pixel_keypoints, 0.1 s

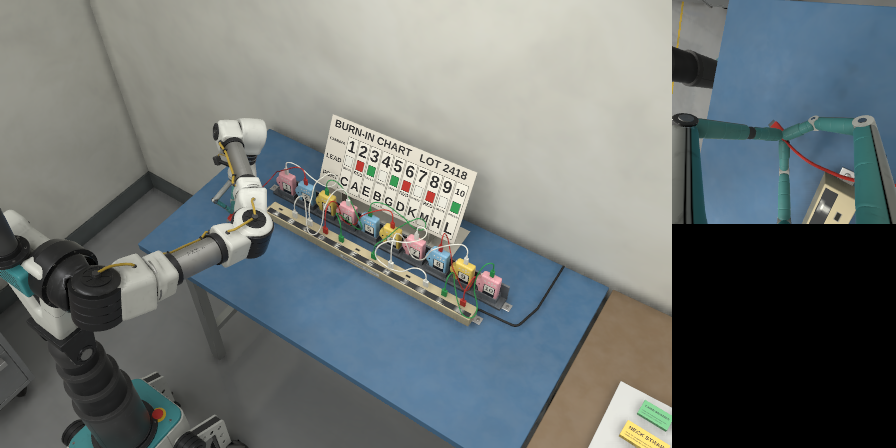R -308 -15 1995, -26 81 53, 71 -21 67, 2, tips 0 -9 164, 5 1 165, -8 5 169. Base. Camera 2300, -4 -66 -75

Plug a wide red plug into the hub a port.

R404441500394492502398491499t500502500i495499498m509495495 B500500500
